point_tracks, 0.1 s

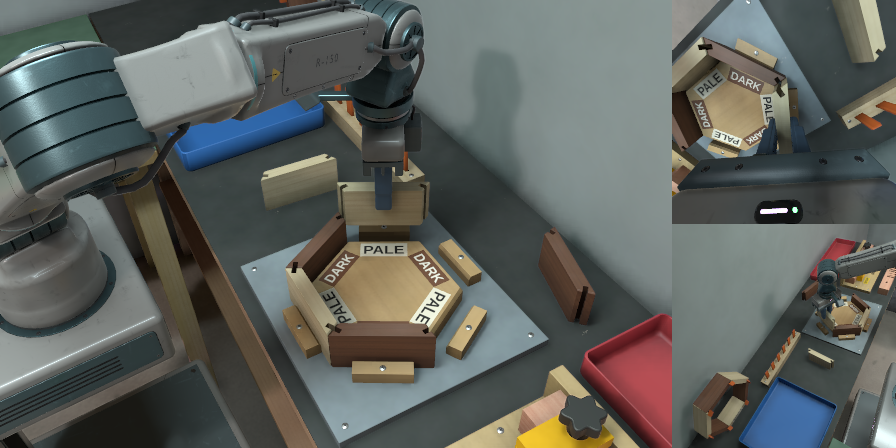R 61 -39 859, 5 73 68, 5 -68 73, 17. Camera 654, -7 -73 -68
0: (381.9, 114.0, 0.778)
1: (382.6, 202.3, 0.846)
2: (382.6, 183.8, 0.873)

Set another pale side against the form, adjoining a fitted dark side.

0: (382.0, 132.0, 0.794)
1: (382.8, 212.9, 0.868)
2: (382.8, 202.6, 0.883)
